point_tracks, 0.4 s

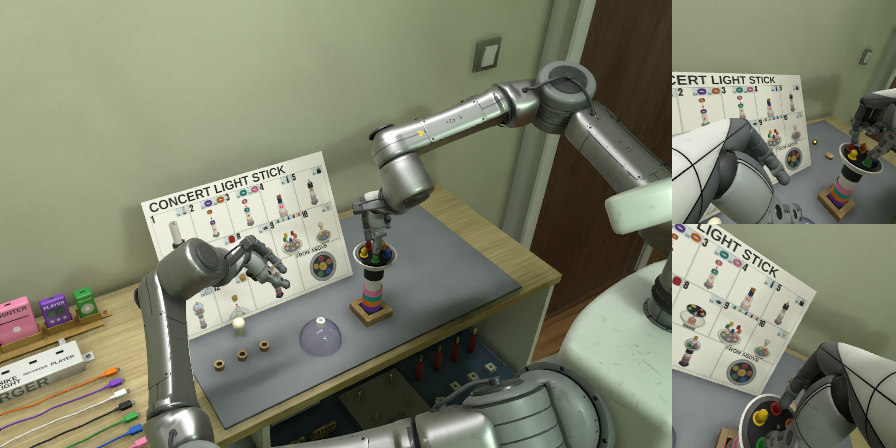R 72 36 1272, -3 81 58, -26 -57 78, 16, tips 15 27 135, 16 72 135, 7 47 80, -11 43 71. L -101 95 1169, 67 49 56, 22 58 -78, 12, tips 15 -31 134, 16 -71 136, 7 -47 80, -11 -43 72. Base. Camera 986, 3 -81 -59
0: (374.6, 190.8, 1.202)
1: (373.5, 246.0, 1.257)
2: (368.1, 235.4, 1.286)
3: (0.015, 0.027, 0.135)
4: (0.016, 0.072, 0.135)
5: (0.007, 0.047, 0.080)
6: (-0.011, 0.043, 0.071)
10: (231.9, 243.6, 1.103)
11: (282.2, 279.6, 1.157)
12: (279.6, 268.6, 1.182)
13: (0.015, -0.031, 0.134)
14: (0.016, -0.071, 0.136)
15: (0.007, -0.047, 0.080)
16: (-0.011, -0.043, 0.072)
base: (0.000, 0.000, 0.000)

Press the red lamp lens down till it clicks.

0: (374.7, 192.4, 1.206)
1: (374.1, 247.6, 1.261)
2: (368.8, 237.4, 1.289)
3: (0.015, 0.029, 0.135)
4: (0.016, 0.075, 0.136)
10: (231.7, 243.4, 1.104)
11: (281.9, 279.5, 1.158)
12: (279.3, 268.5, 1.183)
16: (-0.011, -0.043, 0.071)
